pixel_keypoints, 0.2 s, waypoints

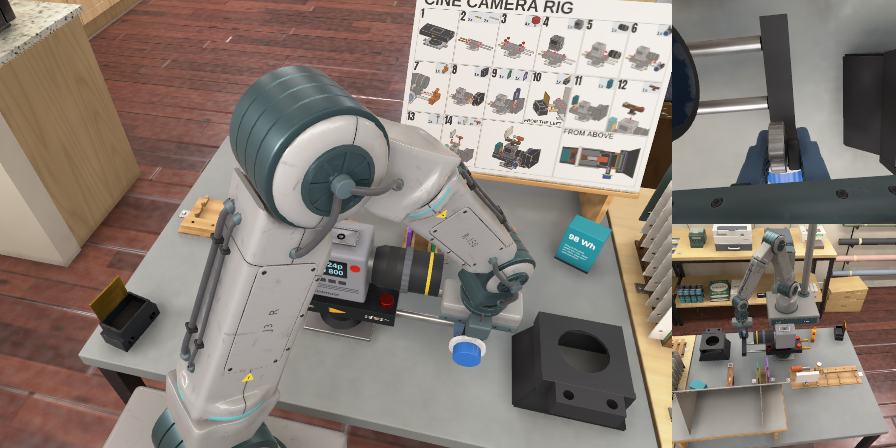R 217 178 789, 5 60 79, 97 15 -18, 25. Base. Camera 795, -2 -71 -71

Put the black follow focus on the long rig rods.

R641606501621657498634661504 B500500500
